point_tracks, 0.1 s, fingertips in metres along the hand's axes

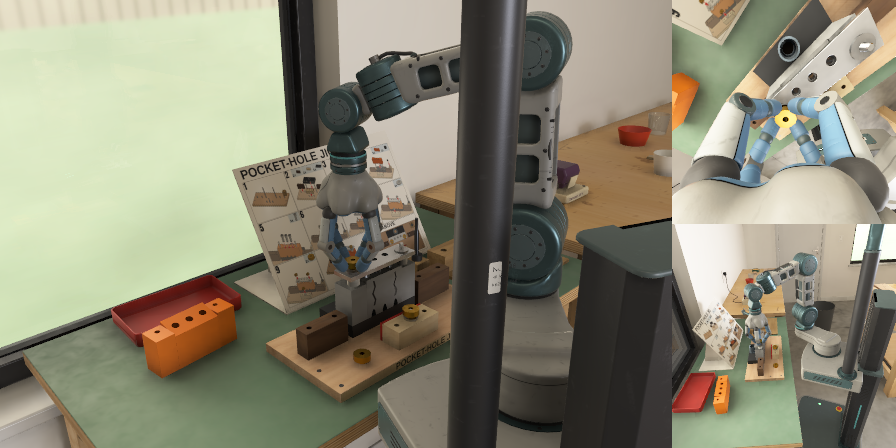R 27 58 1099, 4 93 38, 66 26 -71, 23, tips 0 -17 157, 20 0 157, 0 24 157, -21 0 158. Base. Camera 609, -4 -93 -37
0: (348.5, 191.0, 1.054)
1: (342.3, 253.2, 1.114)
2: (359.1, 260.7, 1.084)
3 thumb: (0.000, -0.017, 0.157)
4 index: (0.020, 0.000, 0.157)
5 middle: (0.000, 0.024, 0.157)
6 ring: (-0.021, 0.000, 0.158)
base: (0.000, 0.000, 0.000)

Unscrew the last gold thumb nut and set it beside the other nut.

0: (347.7, 191.4, 1.052)
1: (344.3, 255.0, 1.107)
2: (355.4, 259.9, 1.088)
3 thumb: (0.000, -0.013, 0.155)
4 index: (0.012, -0.001, 0.154)
5 middle: (0.000, 0.019, 0.155)
6 ring: (-0.013, -0.001, 0.155)
